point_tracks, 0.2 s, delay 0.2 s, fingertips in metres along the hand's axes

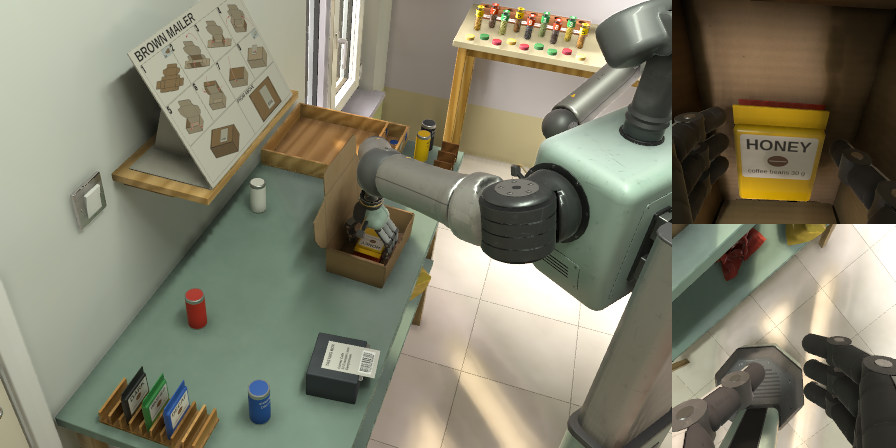R 446 5 1684, -20 61 76, 82 -33 47, 31, tips 0 -25 145, 23 24 147, 0 24 147, -23 23 147. L 89 49 1818, 0 70 72, -91 -29 29, 84, tips 0 48 147, 23 -54 147, 0 -54 147, -23 -55 147. Base. Camera 2023, 4 -77 -63
0: (537.0, 193.3, 1.593)
1: (509.2, 228.3, 1.672)
2: (523.5, 221.5, 1.696)
3 thumb: (0.000, -0.025, 0.145)
4 index: (0.023, 0.024, 0.147)
5 middle: (0.000, 0.024, 0.147)
6 ring: (-0.023, 0.023, 0.147)
10: (370.0, 209.3, 1.732)
11: (350.4, 235.7, 1.833)
12: (386.6, 247.5, 1.803)
13 thumb: (0.000, 0.048, 0.147)
14 index: (0.023, -0.054, 0.147)
15 middle: (0.000, -0.054, 0.147)
16 ring: (-0.023, -0.055, 0.147)
base: (0.000, 0.000, 0.000)

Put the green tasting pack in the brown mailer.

0: (537.0, 193.3, 1.592)
1: (509.2, 228.4, 1.672)
2: (523.5, 221.5, 1.696)
3 thumb: (0.000, -0.025, 0.144)
4 index: (0.023, 0.023, 0.147)
6 ring: (-0.023, 0.024, 0.147)
10: (370.0, 209.3, 1.732)
11: (349.0, 235.2, 1.834)
12: (388.2, 247.9, 1.802)
13 thumb: (0.000, 0.055, 0.145)
14 index: (0.023, -0.055, 0.147)
